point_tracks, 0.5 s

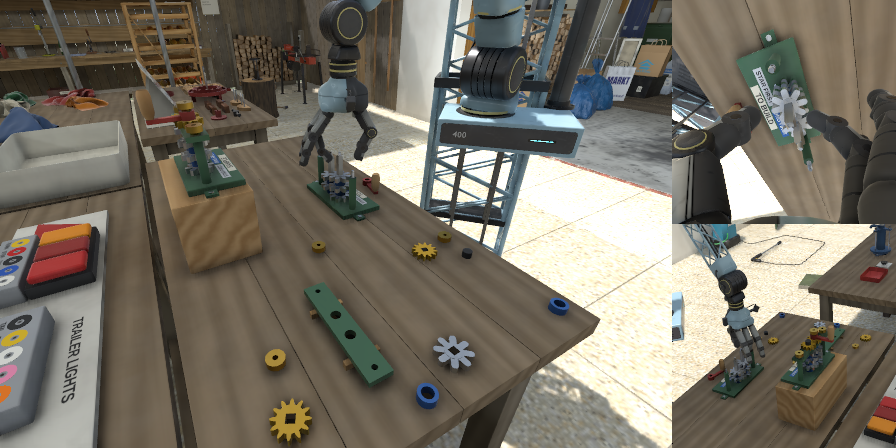R 18 -176 850, 1 85 52, -99 7 -8, 52, tips 0 -39 176, 30 99 174, 0 37 178, -30 99 175. Base. Camera 436, -2 -85 -52
0: (342.1, 101.5, 0.788)
1: (356.7, 151.1, 0.853)
2: (327.7, 152.5, 0.847)
3: (0.000, -0.039, 0.176)
4: (0.030, 0.099, 0.174)
5: (0.000, 0.037, 0.178)
6: (-0.030, 0.099, 0.175)
base: (0.000, 0.000, 0.000)

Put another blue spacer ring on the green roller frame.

0: (377.9, 103.6, 0.710)
1: (392.5, 157.7, 0.776)
2: (358.7, 159.9, 0.769)
3: (0.000, -0.042, 0.176)
4: (0.030, 0.124, 0.158)
5: (0.000, 0.039, 0.178)
6: (-0.030, 0.124, 0.158)
